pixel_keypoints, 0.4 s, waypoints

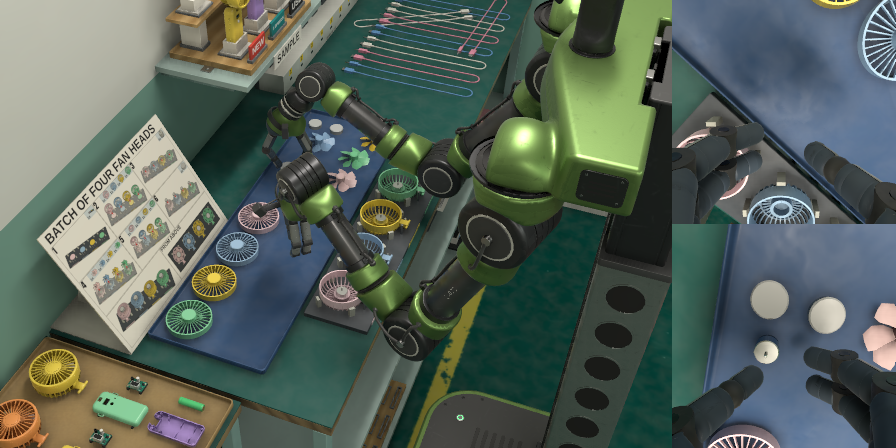R -113 -147 2045, 1 74 67, 100 0 -2, 30, tips 0 -24 146, 12 23 147, -12 23 146. L -83 37 1768, 0 74 67, -32 -64 70, 30, tips 0 24 145, 12 -23 147, -12 -23 147. Base. Camera 1348, 0 -73 -68

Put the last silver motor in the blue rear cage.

R443365515434425515458425515t500500500i500500500m500500500 L457459500455511501463538499t500500500i500500500m500500500 B500500500
